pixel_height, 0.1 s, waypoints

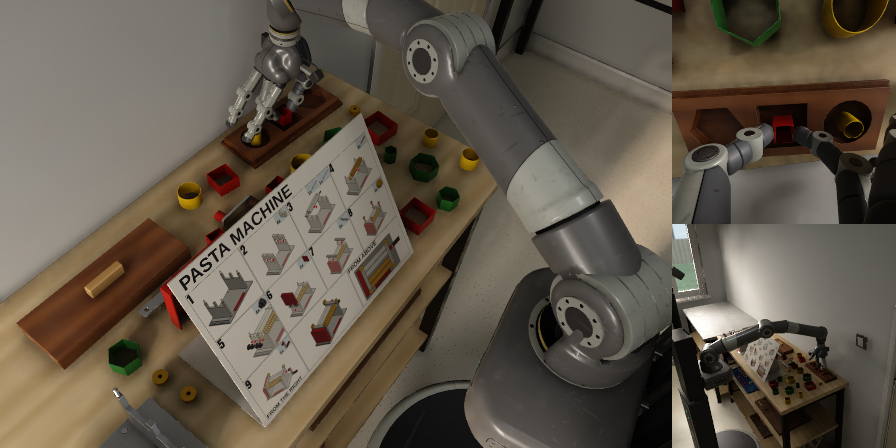R -68 866 978, -3 100 -2, -73 -3 -69, 22, tips 0 -24 176, 30 120 161, 0 21 178, -30 115 164. Base. Camera 915, 4 79 61, 100 -5 0

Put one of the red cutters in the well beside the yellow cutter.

R282107049500500500498t500501499i500501499m500498500r500501500 B500500500
